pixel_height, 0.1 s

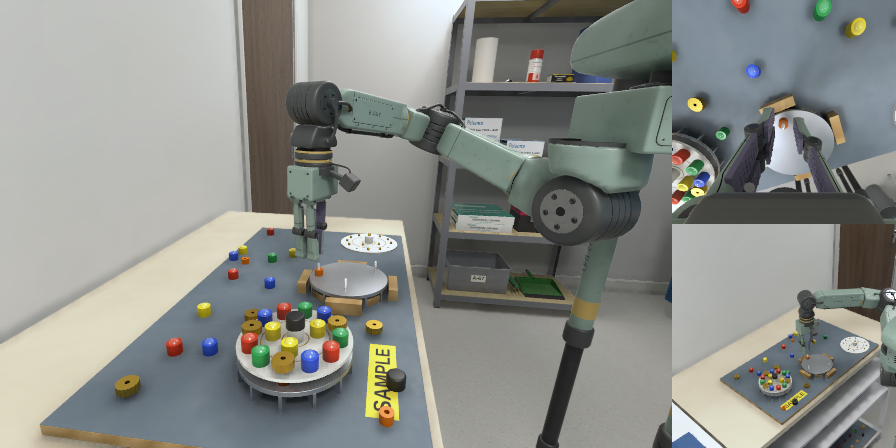R -37 222 602, -1 100 0, 51 0 86, 24. Base. Camera 315, 1 28 96, 100 -2 0

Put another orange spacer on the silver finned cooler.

R292239097500500500500 B500500500
